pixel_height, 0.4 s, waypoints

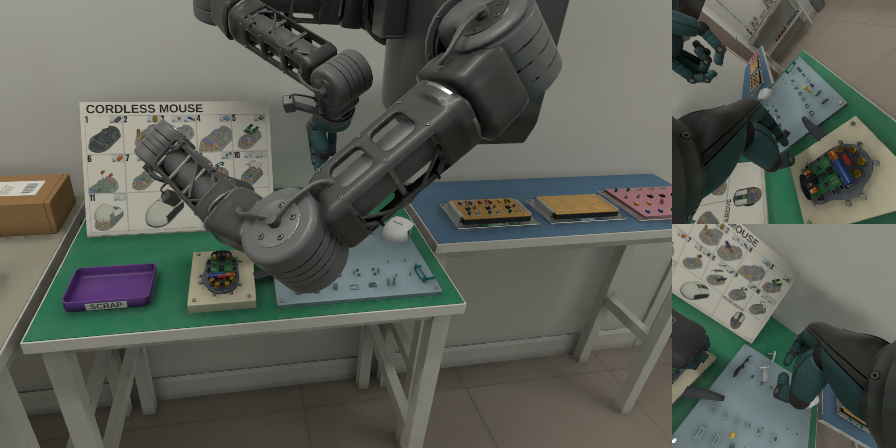R -16 374 847, 0 100 -1, -19 1 98, 5, tips 17 33 106, 18 62 108, 6 43 74, -10 40 66. L -167 492 804, -4 97 25, -97 3 -25, 6, tips 15 -31 125, 16 -62 126, 6 -44 74, -10 -40 66. Base. Camera 587, 2 50 87, 100 -5 0

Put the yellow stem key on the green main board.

R317170213500500500501t500500500i500500500m500500500r500500499 L314249080500477502499t500500500i500499500m500500499r500500499
